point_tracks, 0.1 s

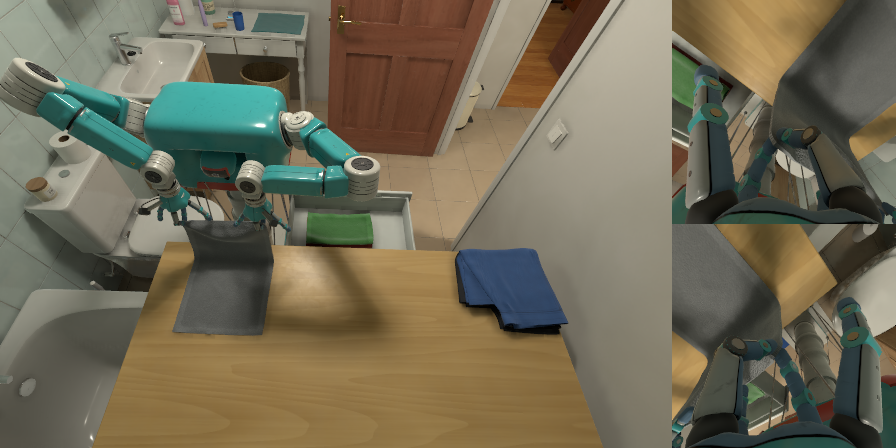R -480 -18 1032, -4 61 79, -4 -79 61, 0, tips 0 -19 121, 75 0 122, 0 -6 120, -75 0 122. L -234 10 1021, -5 62 79, -8 78 -62, 1, tips 0 -2 119, 85 0 117, 0 -16 120, -81 0 120. Base. Camera 1881, 4 -57 -82
0: (170.0, 191.1, 0.937)
1: (183.0, 219.7, 1.026)
2: (184.6, 214.8, 1.038)
3: (0.000, -0.019, 0.121)
4: (0.075, 0.000, 0.122)
5: (0.000, -0.006, 0.120)
6: (-0.075, 0.000, 0.122)
10: (255.2, 200.6, 0.927)
11: (259.9, 228.8, 1.015)
12: (261.4, 223.6, 1.028)
13: (0.000, -0.002, 0.119)
14: (0.085, 0.000, 0.117)
15: (0.000, -0.016, 0.120)
16: (-0.081, 0.000, 0.120)
base: (0.000, 0.000, 0.000)

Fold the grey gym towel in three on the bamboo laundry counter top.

0: (172.9, 195.2, 0.953)
1: (185.3, 223.0, 1.041)
2: (187.0, 218.1, 1.053)
3: (0.000, 0.003, 0.108)
4: (0.076, 0.000, 0.122)
5: (0.000, -0.035, 0.090)
10: (256.1, 204.7, 0.943)
11: (260.9, 232.0, 1.031)
12: (262.1, 227.0, 1.044)
13: (0.000, -0.019, 0.104)
14: (0.086, 0.000, 0.117)
15: (0.000, 0.013, 0.099)
16: (-0.084, 0.000, 0.117)
